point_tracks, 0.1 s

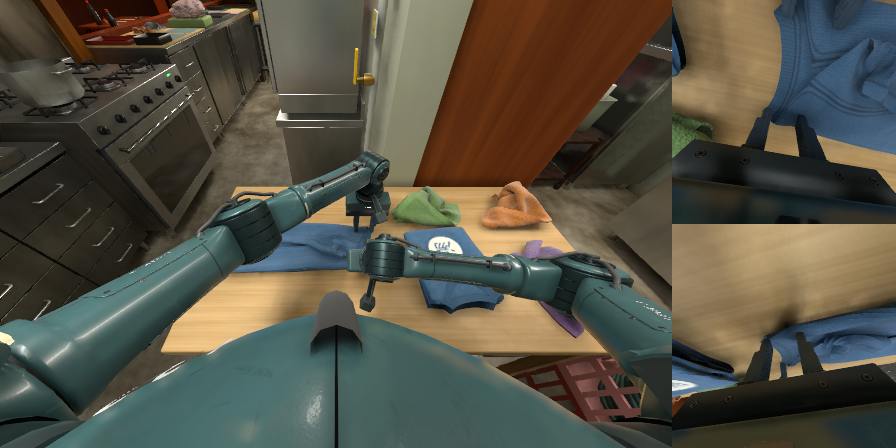R 80 95 576, 0 17 99, -100 0 0, 33. L 82 10 657, 0 65 76, -100 0 0, 34. Base. Head 0 49. Camera 1317, 0 -66 -75
0: (374.0, 259.5, 0.457)
1: (376.6, 260.0, 0.575)
2: (355.8, 260.0, 0.576)
10: (367.1, 196.1, 0.567)
11: (353.6, 226.5, 0.658)
12: (372.0, 226.5, 0.657)
base: (0.000, 0.000, 0.000)
head: (0.001, 0.851)

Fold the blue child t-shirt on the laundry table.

0: (373.8, 259.3, 0.461)
1: (376.4, 260.0, 0.579)
2: (355.7, 259.9, 0.579)
10: (366.5, 197.2, 0.570)
11: (353.2, 227.4, 0.661)
12: (371.5, 227.4, 0.660)
head: (0.002, 0.851)
